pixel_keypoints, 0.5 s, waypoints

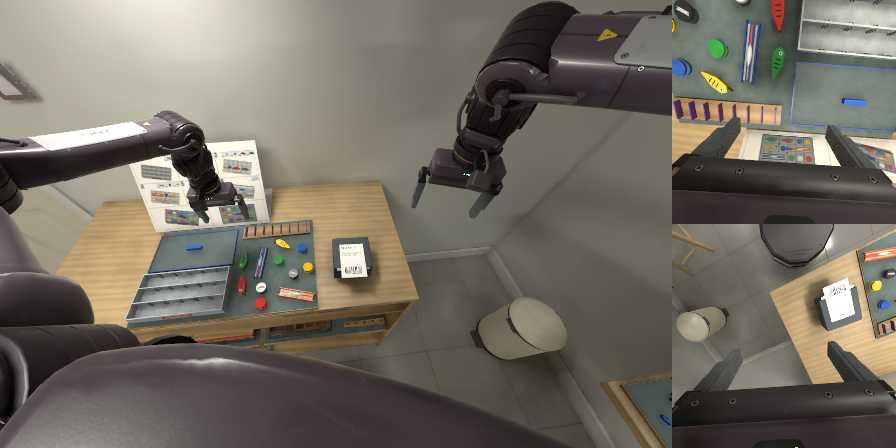R 228 -37 486, 0 60 80, -97 -19 14, 110. L -337 -21 706, 0 60 80, -99 8 -7, 110. Base. Camera 1553, 0 -60 -80

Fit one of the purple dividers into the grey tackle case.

R632402499 L369443525365487522408482522 B500500500
